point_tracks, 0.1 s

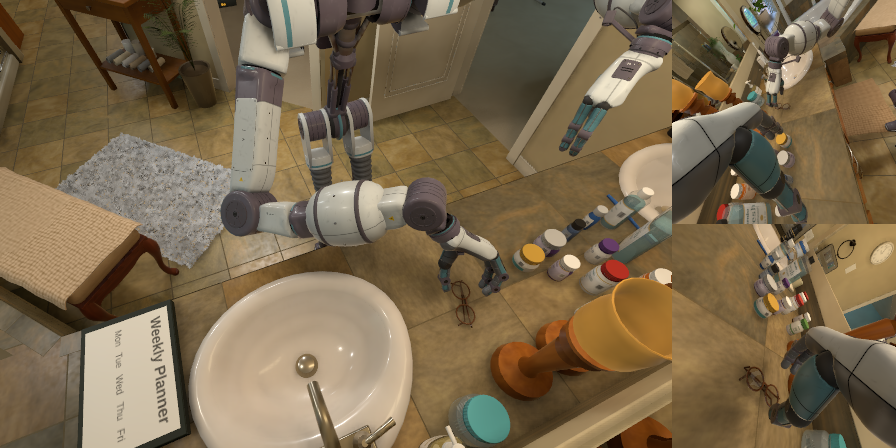R 305 142 757, 5 88 47, 100 -3 -7, 66, tips 21 14 153, 30 101 154, 6 101 154. L 588 -227 771, 13 56 82, 68 -65 34, 119, tips 21 14 152, 30 -130 154, 6 -130 154. Camera 788, 0 -56 -83
0: (472.6, 239.9, 0.700)
1: (446.3, 283.8, 0.760)
2: (483.9, 283.3, 0.754)
3: (0.021, 0.014, 0.153)
4: (0.030, 0.101, 0.154)
5: (0.006, 0.101, 0.154)
10: (609.7, 81.8, 0.673)
11: (593.1, 112.6, 0.795)
12: (568.4, 144.4, 0.747)
13: (0.021, 0.014, 0.152)
14: (0.030, -0.130, 0.154)
15: (0.006, -0.130, 0.154)

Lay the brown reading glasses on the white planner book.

0: (472.9, 245.5, 0.712)
1: (447.0, 288.4, 0.771)
2: (484.0, 287.9, 0.766)
10: (610.1, 81.4, 0.672)
11: (593.5, 112.3, 0.794)
12: (568.8, 144.1, 0.747)
14: (0.030, -0.129, 0.154)
